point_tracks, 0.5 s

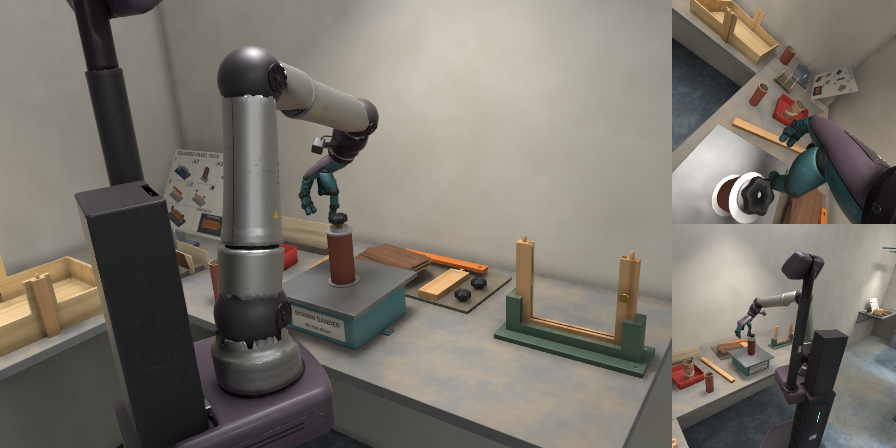R -30 -30 1273, 9 95 31, -76 -14 64, 49, tips 16 20 124, 24 83 125, 6 83 125, -10 40 66, -21 39 59. Base. Camera 1427, -9 -94 -32
0: (316.5, 156.9, 1.235)
1: (333.4, 211.5, 1.251)
2: (310.6, 207.7, 1.295)
3: (0.016, 0.020, 0.124)
4: (0.024, 0.083, 0.125)
5: (0.006, 0.083, 0.125)
6: (-0.010, 0.040, 0.066)
7: (-0.021, 0.039, 0.059)
base: (0.000, 0.000, 0.000)

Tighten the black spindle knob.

0: (324.8, 160.4, 1.202)
1: (345.8, 215.9, 1.219)
2: (314.8, 212.8, 1.260)
3: (0.013, 0.007, 0.125)
5: (0.006, 0.084, 0.125)
6: (-0.010, 0.041, 0.065)
